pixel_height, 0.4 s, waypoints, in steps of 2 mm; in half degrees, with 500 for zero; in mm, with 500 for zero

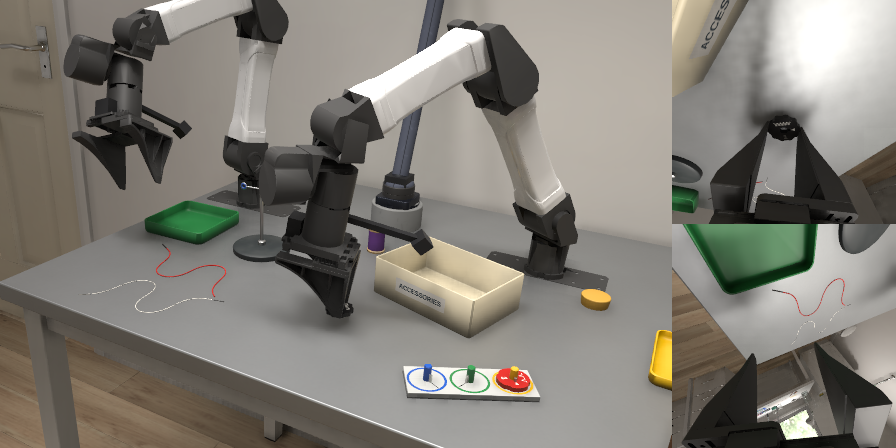R -319 339 1015, 6 83 -55, 89 -29 -34, 75. L 25 427 773, -14 99 4, -23 1 -97, 38. Camera 1257, 2 37 93, 100 -4 0

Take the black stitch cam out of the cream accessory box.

L338307411500500500497
